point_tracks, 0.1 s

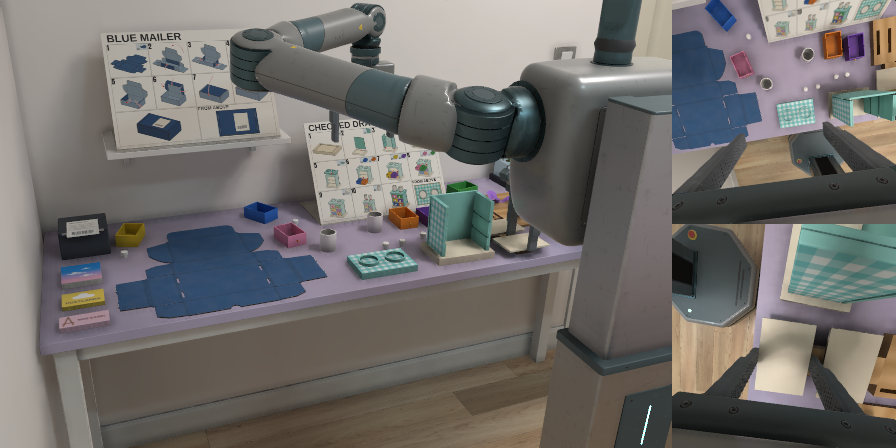R 493 40 1773, -2 92 39, -36 -37 86, 83. L 64 -212 1572, -1 92 39, 95 -12 30, 128. Base. Camera 762, 1 -92 -39
0: (526.1, 195.7, 1.725)
1: (532.1, 245.6, 1.729)
2: (509.1, 230.5, 1.817)
10: (363.5, 82.2, 1.524)
11: (390.9, 130.8, 1.594)
12: (332.4, 135.6, 1.549)
base: (0.000, 0.000, 0.000)

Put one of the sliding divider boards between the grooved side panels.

0: (526.3, 194.6, 1.724)
1: (531.2, 243.8, 1.731)
2: (510.4, 230.2, 1.811)
10: (364.0, 83.1, 1.527)
11: (391.7, 131.4, 1.596)
12: (333.4, 136.7, 1.552)
